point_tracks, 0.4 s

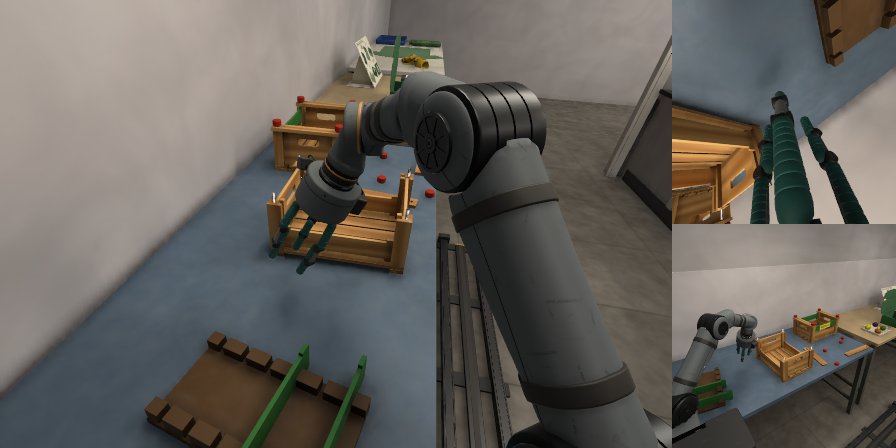R -88 60 702, -45 68 58, -25 52 -81, 56. Base. Camera 1361, 3 -82 -56
0: (315.6, 210.8, 0.633)
1: (297.0, 242.5, 0.733)
2: (283.4, 265.1, 0.672)
base: (0.000, 0.000, 0.000)

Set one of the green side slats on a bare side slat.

0: (273.7, 239.1, 0.571)
1: (274.8, 275.8, 0.672)
2: (254.6, 303.2, 0.611)
